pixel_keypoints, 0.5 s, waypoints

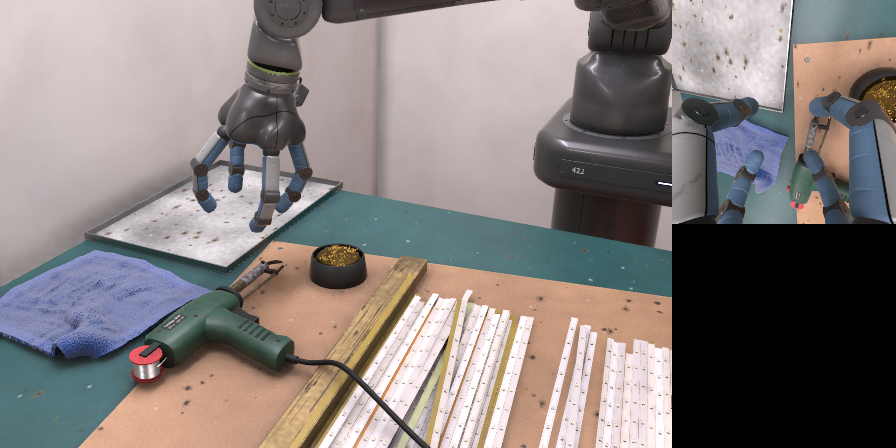R -109 -28 979, -23 85 47, 37 53 -76, 74, tips 0 -46 146, 45 0 147, 0 45 146, -45 0 146. Camera 472, -1 -91 -41

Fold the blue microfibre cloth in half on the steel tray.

R340341518295414515307492524t500500500i500500500m500500500r500500500
